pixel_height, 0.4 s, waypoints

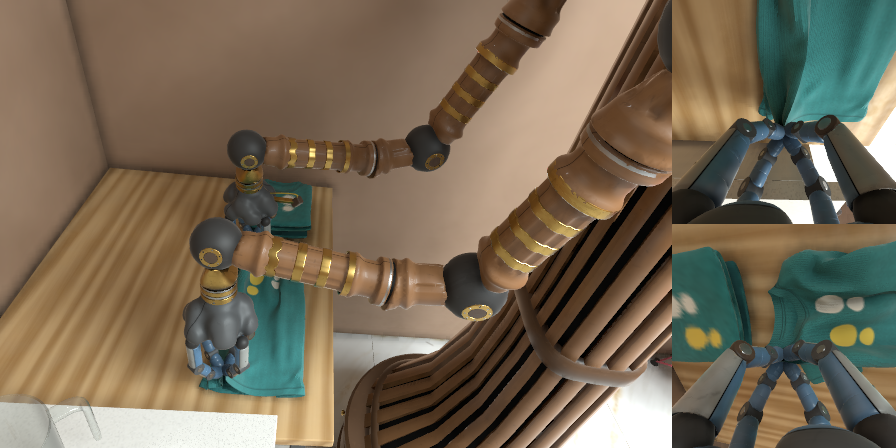R -126 748 836, 1 98 17, -73 13 -67, 4, tips 0 -13 176, 13 -2 175, -2 11 175, -14 2 176. L -127 753 462, 1 99 -15, 66 10 74, 6, tips 0 14 175, 11 -1 175, -1 -11 175, -8 2 173. Camera 827, 7 63 77, 99 -12 0

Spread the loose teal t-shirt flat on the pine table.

R247241058500500500496t500507496i490502495m502492495r512498493 L211368049506499501494t500494497i492501495m501510494r506498497
